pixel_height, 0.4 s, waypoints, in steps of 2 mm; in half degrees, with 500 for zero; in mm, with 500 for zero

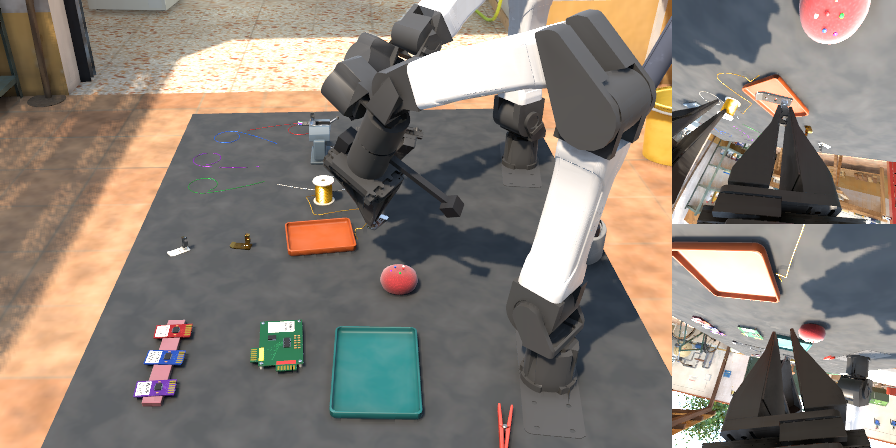R 41 572 1051, -19 76 -62, 94 33 11, 14. L 40 559 933, -26 86 43, -64 18 -75, 7. Camera 1455, -1 52 85, 100 3 0

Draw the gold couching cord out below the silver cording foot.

R366199429501523476500 L372217448500500500495
